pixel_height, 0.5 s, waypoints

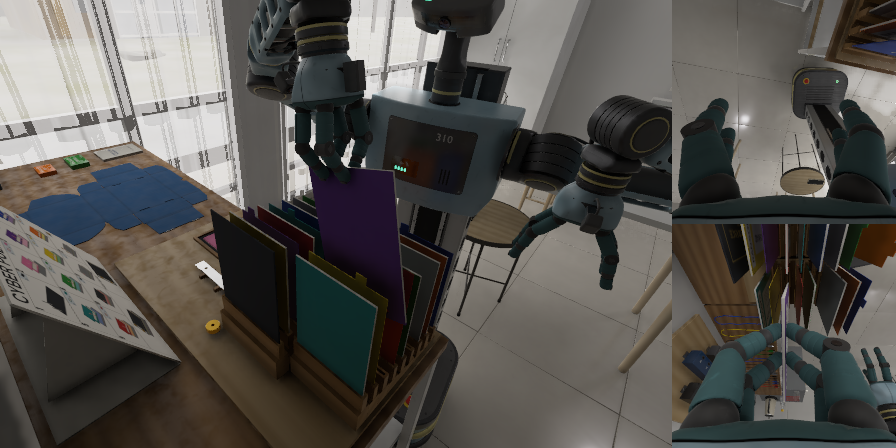R 10 187 413, 16 97 -21, 68 5 73, 0, tips 19 -6 130, 19 7 131, -19 7 131, -19 -6 131. L 384 342 445, 0 100 0, -85 0 53, 112, tips 19 66 131, 19 -66 131, -19 -66 131, -19 66 131. Base. Camera 576, 3 55 84, 100 -5 0

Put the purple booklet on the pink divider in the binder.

R286085475473503465500t500523486i500465475m500467475r500533475 L559259233500500500500 B500500500
